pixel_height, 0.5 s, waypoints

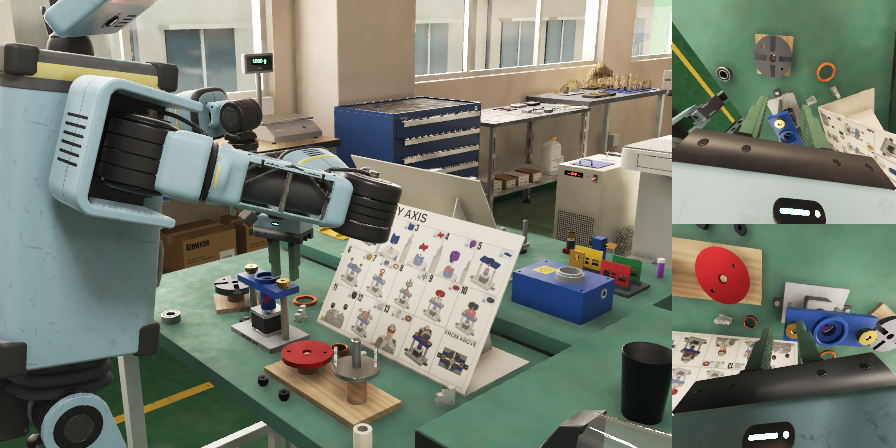R -109 478 1296, 0 100 1, -86 0 51, 33. L -207 403 1498, 0 100 1, 100 0 7, 45. Base. Camera 643, 0 28 96, 100 2 0

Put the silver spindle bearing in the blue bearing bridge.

R299314123499500500500 L203253149499494500507 B500500500
